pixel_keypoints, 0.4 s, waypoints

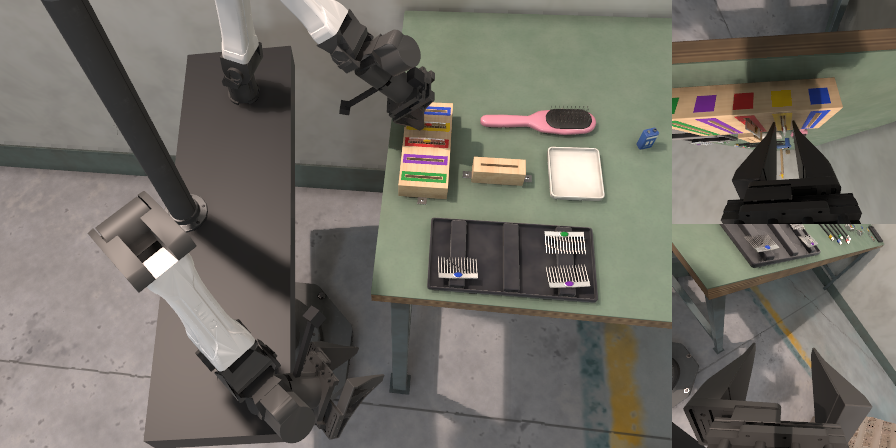R 47 231 1048, 81 8 58, 50 42 -76, 75. L 168 -210 1299, 75 38 54, 8 -87 49, 22. Camera 1085, -9 -50 -86

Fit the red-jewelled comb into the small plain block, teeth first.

L539303500581340496580352504
